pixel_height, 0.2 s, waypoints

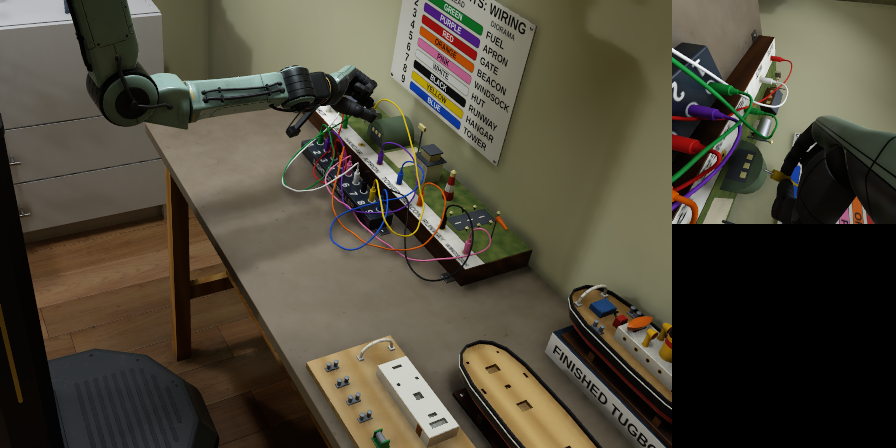R 172 784 1455, 87 47 11, -7 -10 99, 0, tips 21 44 127, 25 67 130, 8 54 76, -13 51 67. Base. Camera 916, 6 60 79, 99 -10 0

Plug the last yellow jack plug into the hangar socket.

R375116115500492498500t502515492i502485490m500500500r500499501 B500500500
